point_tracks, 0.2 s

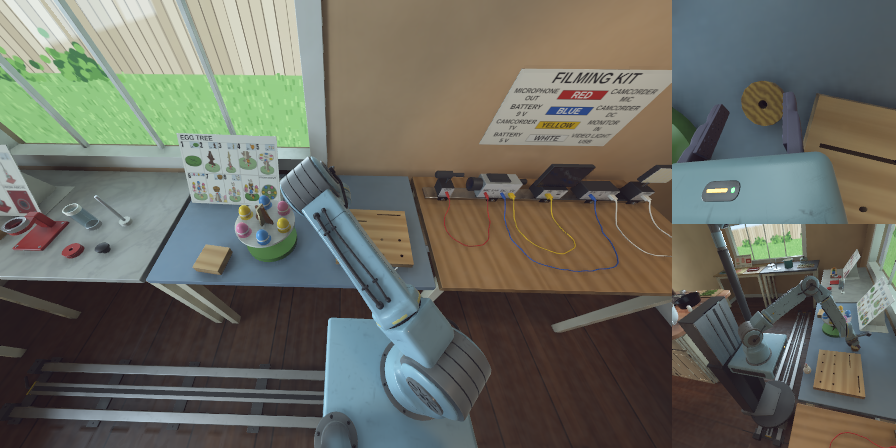R -26 -77 962, -18 9 98, 95 -25 19, 68. Base. Head 2 53. Camera 776, 0 -61 -80
0: (333.8, 199.9, 0.844)
1: (319.2, 207.6, 0.954)
2: (338.7, 202.8, 0.970)
base: (0.000, 0.000, 0.000)
head: (0.035, 0.920)

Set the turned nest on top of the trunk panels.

0: (333.9, 203.0, 0.859)
1: (319.5, 210.1, 0.969)
2: (338.7, 205.3, 0.985)
head: (0.034, 0.920)
